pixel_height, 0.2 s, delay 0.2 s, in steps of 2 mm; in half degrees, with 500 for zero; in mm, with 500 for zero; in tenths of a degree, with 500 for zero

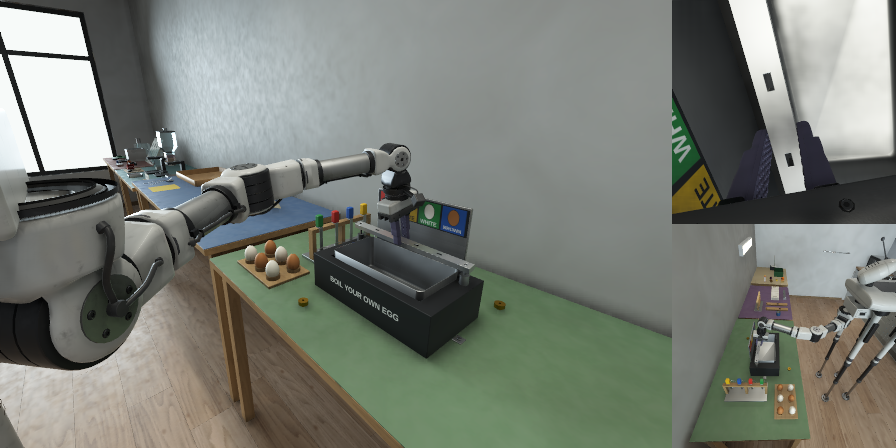R 177 324 796, 16 98 8, -76 18 -62, 24. Base. Camera 1275, 0 33 94, 100 1 0

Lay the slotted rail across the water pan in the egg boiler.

R400239471500500500499 B500500500
